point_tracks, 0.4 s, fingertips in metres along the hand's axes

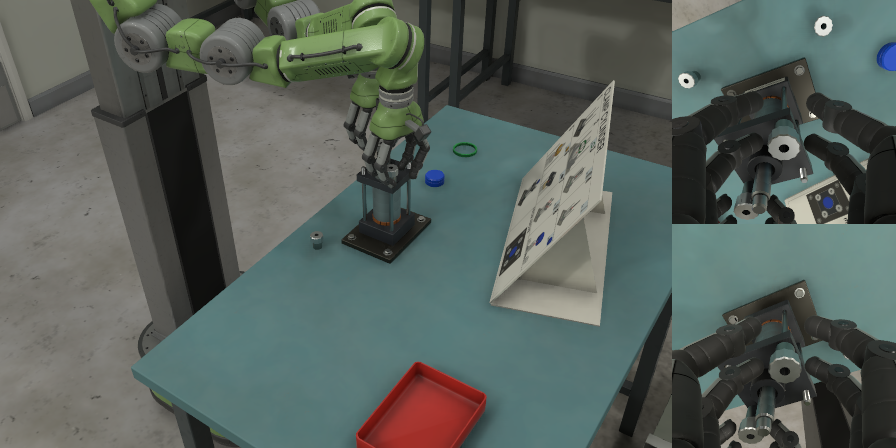R 113 -95 1342, 6 79 61, -84 37 -40, 31, tips 18 -24 147, 18 23 147, -18 25 147, -18 -25 147. L 80 -166 1437, 5 79 61, 84 -36 40, 32, tips 19 24 147, 18 -24 146, -18 -25 146, -18 25 146. Base. Camera 935, -5 -79 -61
0: (395.3, 114.7, 1.269)
1: (406.6, 167.1, 1.353)
2: (384.3, 176.4, 1.332)
3 thumb: (0.018, -0.024, 0.147)
4 index: (0.018, 0.023, 0.147)
5 middle: (-0.018, 0.025, 0.147)
6 ring: (-0.018, -0.025, 0.147)
10: (373.9, 84.9, 1.364)
11: (385.6, 135.6, 1.447)
12: (364.3, 143.8, 1.427)
13 thumb: (0.019, 0.024, 0.147)
14 index: (0.018, -0.024, 0.146)
15 middle: (-0.018, -0.025, 0.146)
16 ring: (-0.018, 0.025, 0.146)
base: (0.000, 0.000, 0.000)

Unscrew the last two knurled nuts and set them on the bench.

0: (387.1, 115.9, 1.268)
1: (401.6, 174.9, 1.334)
2: (373.6, 170.7, 1.349)
4 index: (0.018, 0.024, 0.147)
5 middle: (-0.018, 0.025, 0.146)
6 ring: (-0.018, -0.026, 0.147)
10: (381.7, 83.8, 1.366)
11: (395.7, 140.3, 1.431)
12: (369.8, 137.0, 1.446)
13 thumb: (0.019, 0.025, 0.147)
14 index: (0.018, -0.025, 0.147)
